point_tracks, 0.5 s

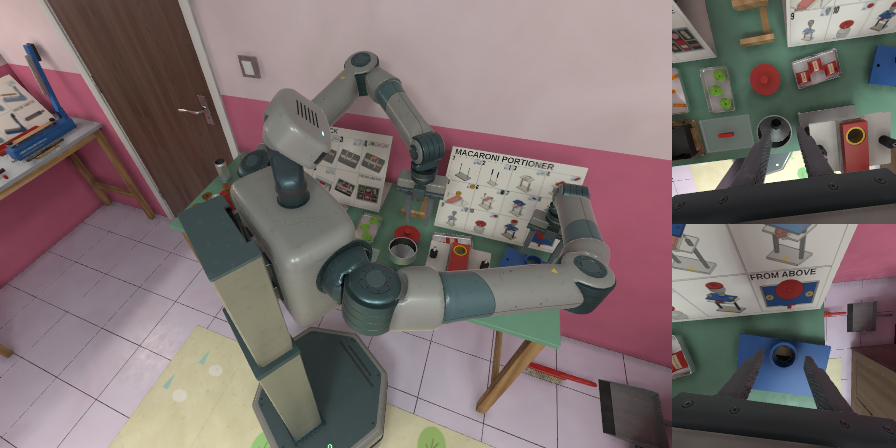R 659 104 1118, 7 69 73, 81 39 -45, 69. L 249 -13 1046, 8 68 73, 93 22 -31, 44. Base. Camera 987, -7 -68 -73
0: (550.1, 230.1, 1.031)
1: (521.7, 248.9, 1.138)
2: (550.7, 260.5, 1.099)
10: (420.1, 189.1, 0.959)
11: (426.6, 220.9, 1.036)
12: (405.8, 216.5, 1.056)
base: (0.000, 0.000, 0.000)

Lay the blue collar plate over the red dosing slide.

0: (550.3, 230.1, 1.031)
1: (521.8, 248.8, 1.138)
2: (550.8, 260.5, 1.098)
10: (384.4, 162.6, 1.075)
11: (392.1, 193.2, 1.152)
12: (374.2, 189.2, 1.172)
